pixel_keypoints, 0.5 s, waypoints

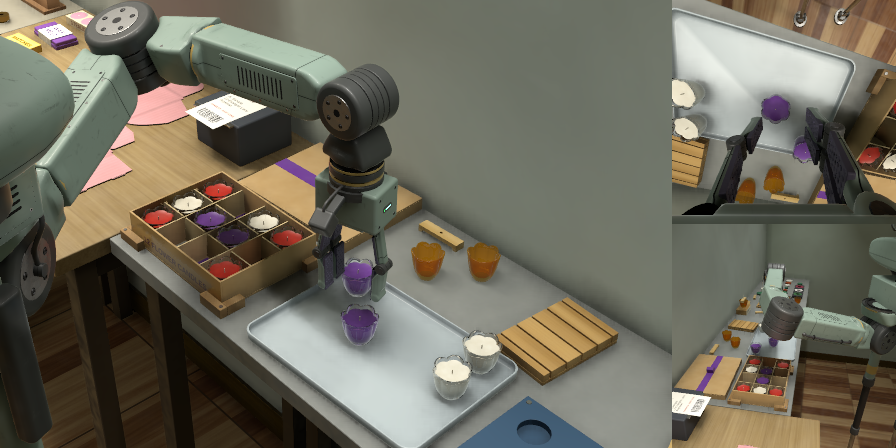R 23 66 1266, -1 82 58, -84 -31 43, 54. Base. Camera 877, 0 -82 -58

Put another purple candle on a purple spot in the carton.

R525491501548626500499593502 B500500500
